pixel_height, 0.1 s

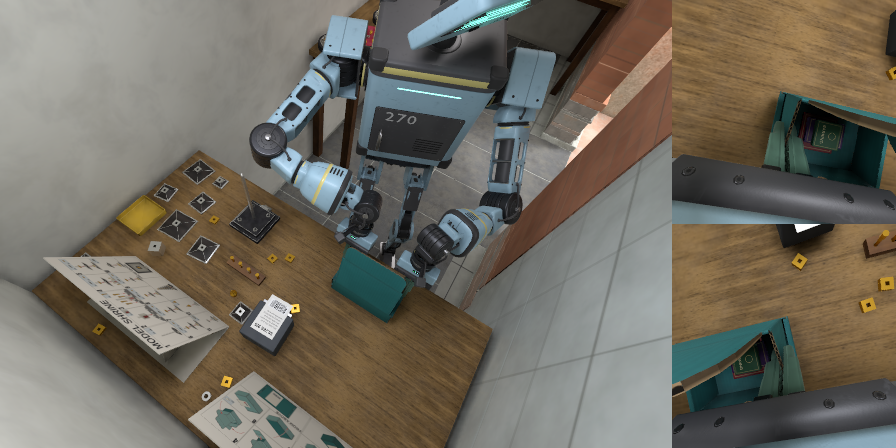R 88 963 441, -20 93 -30, -83 0 56, 2. L 253 965 339, -22 92 -32, -84 -1 54, 2. Base. Camera 1116, 5 86 50, 100 -6 0

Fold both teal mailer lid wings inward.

R348257146488516505498 L402288143495485509498 B500500500
